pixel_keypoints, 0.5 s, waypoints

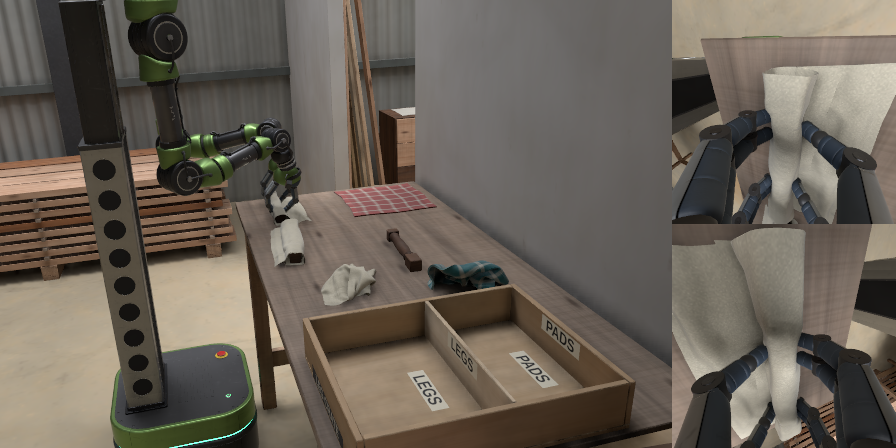R -194 -53 2051, -31 88 35, -92 -19 -33, 28, tips 0 -25 146, 12 21 147, -12 19 147. L -219 -91 2154, -27 95 17, 94 22 27, 28, tips 0 26 146, 12 -19 148, -12 -19 148. Base. Camera 685, -4 -94 -35

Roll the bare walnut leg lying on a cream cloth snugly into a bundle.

R448423499445475498435472501t500518494i500488496m500488496 L443409499441461499432458500t500483494i500514495m500515495 B500500500
